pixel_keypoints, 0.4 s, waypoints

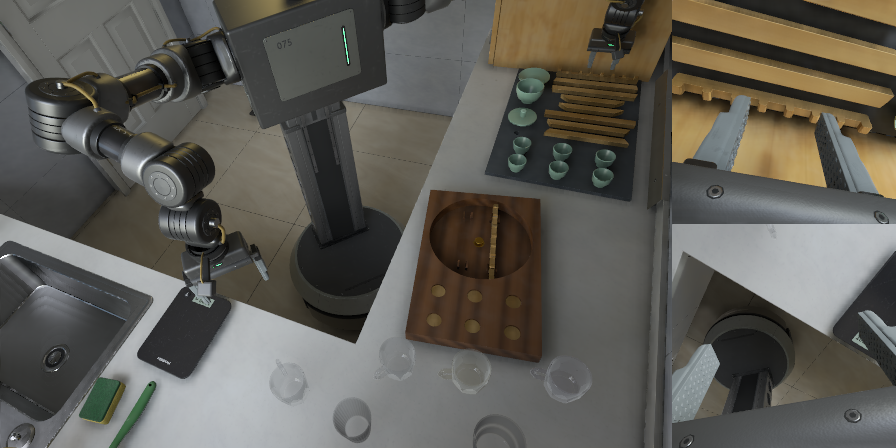R -196 119 862, 16 61 78, -92 37 -10, 110. L 827 -498 1375, 26 37 89, -91 -22 36, 52. Base. Camera 1010, -16 -61 -78

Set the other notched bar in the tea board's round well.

R376538500 L776208512752249512778252512 B500500500
